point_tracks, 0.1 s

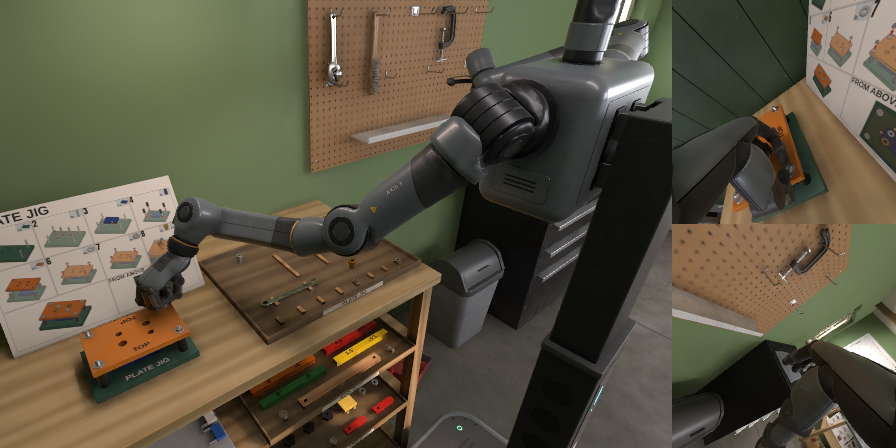R 480 -388 1379, 29 72 64, 28 -70 66, 96, tips 17 -13 122, 29 106 123, 6 107 125, -18 107 121. L -382 182 919, -2 87 48, 69 -34 64, 1, tips 17 -33 107, 25 -56 110, 6 -44 69, -13 -41 61. Base. Camera 687, 1 -87 -49
0: (477.2, 71.9, 1.303)
1: (478.9, 115.3, 1.341)
2: (480.5, 97.4, 1.417)
3: (0.017, -0.013, 0.122)
4: (0.029, 0.106, 0.123)
5: (0.006, 0.107, 0.125)
6: (-0.018, 0.107, 0.121)
10: (151.7, 260.0, 0.861)
11: (166.9, 303.0, 0.925)
12: (157.9, 307.3, 0.912)
13: (0.017, -0.033, 0.107)
14: (0.025, -0.056, 0.110)
15: (0.006, -0.044, 0.069)
16: (-0.013, -0.041, 0.061)
base: (0.000, 0.000, 0.000)

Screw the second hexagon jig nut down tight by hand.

0: (477.2, 71.8, 1.303)
1: (478.9, 115.3, 1.341)
2: (480.6, 97.4, 1.417)
4: (0.029, 0.106, 0.124)
10: (151.2, 260.3, 0.860)
11: (166.6, 303.6, 0.924)
12: (157.2, 307.1, 0.913)
13: (0.018, -0.042, 0.103)
14: (0.024, -0.045, 0.104)
15: (0.006, -0.044, 0.068)
base: (0.000, 0.000, -0.001)
